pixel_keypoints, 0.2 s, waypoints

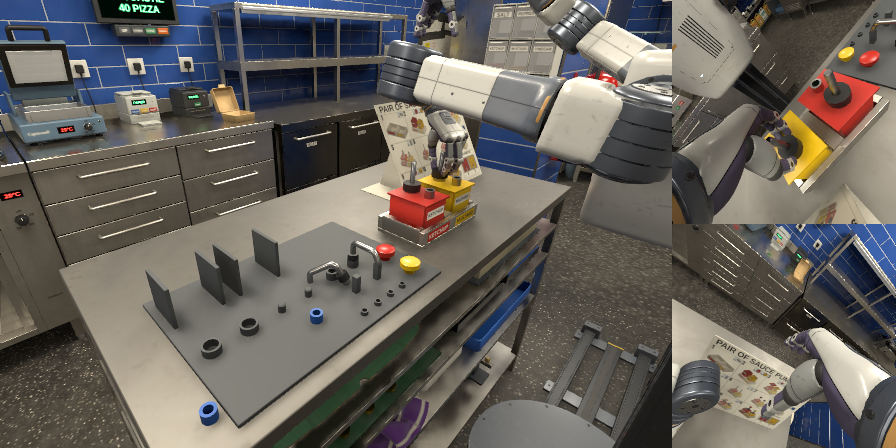R 265 -511 958, 0 89 45, -66 -34 67, 96, tips 15 -12 123, 21 106 124, 4 106 125, -13 107 122, -28 104 102. L 266 -143 915, 1 89 45, -44 -41 80, 32, tips 14 -23 124, 25 -70 125, 6 -70 124, -10 -43 56, -22 -42 51. Base. Camera 421, 0 -89 -45

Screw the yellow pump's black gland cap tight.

R604138500 L609345502600414496605420505t504475493i498512497m500510497r500500500l500500500 B500500500
